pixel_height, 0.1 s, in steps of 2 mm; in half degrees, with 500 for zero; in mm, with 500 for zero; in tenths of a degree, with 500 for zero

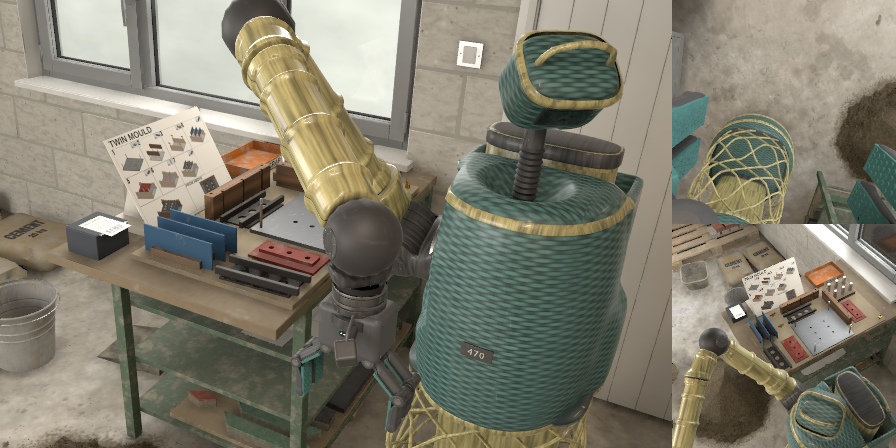R 50 572 677, 1 100 0, -87 1 48, 112. Base. Camera 1654, 2 43 90, 100 -5 0

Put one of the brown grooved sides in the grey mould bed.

R351400542500500500500 B460498562
